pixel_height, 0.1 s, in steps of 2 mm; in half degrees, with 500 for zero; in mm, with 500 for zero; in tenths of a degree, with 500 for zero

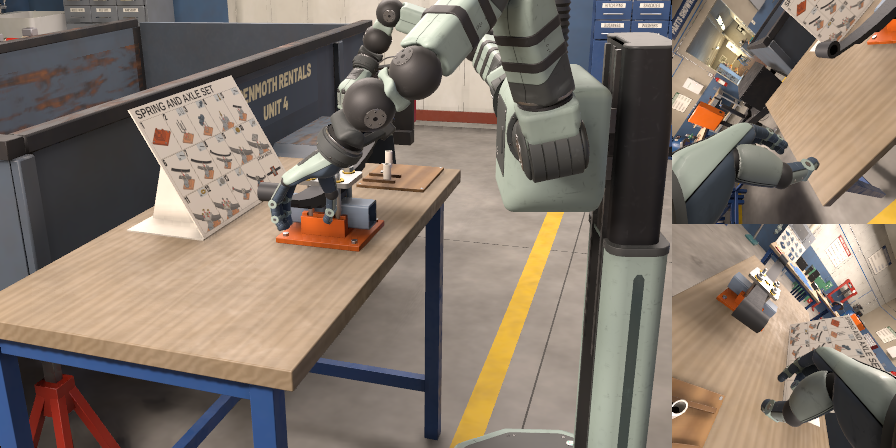R 32 420 1919, -2 100 -3, -68 -4 -73, 17, tips 13 19 104, 13 60 105, 5 37 62, -8 34 55. L -50 390 1098, 0 100 0, 94 0 -34, 40, tips 37 -22 103, 17 -75 105, 6 -75 107, -11 -74 102. Base. Camera 1388, -1 34 94, 100 3 0

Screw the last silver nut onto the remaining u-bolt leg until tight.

R358119480500463500499t500500500i500500500m500500500r500500500 L309221499500500500499t500500500i500501500m500501500r500499500 B500500500
